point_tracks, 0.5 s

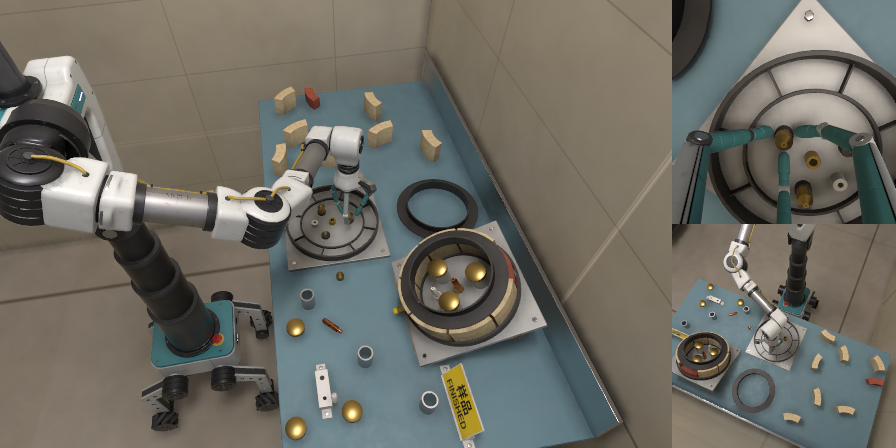R 41 -27 1361, 4 62 78, -94 29 -19, 33, tips 0 -23 199, 19 12 200, -20 11 200. Base. Camera 1086, -4 -62 -78
0: (347.8, 187.5, 1.267)
1: (356.4, 211.8, 1.366)
2: (340.3, 216.7, 1.356)
3: (0.000, -0.023, 0.199)
4: (0.019, 0.012, 0.200)
5: (-0.020, 0.011, 0.200)
base: (0.000, 0.000, 0.000)

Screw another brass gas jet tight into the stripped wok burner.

0: (347.8, 187.5, 1.267)
1: (351.6, 209.6, 1.372)
2: (345.0, 219.1, 1.349)
3: (0.000, -0.017, 0.200)
4: (0.014, 0.008, 0.200)
5: (-0.016, 0.008, 0.200)
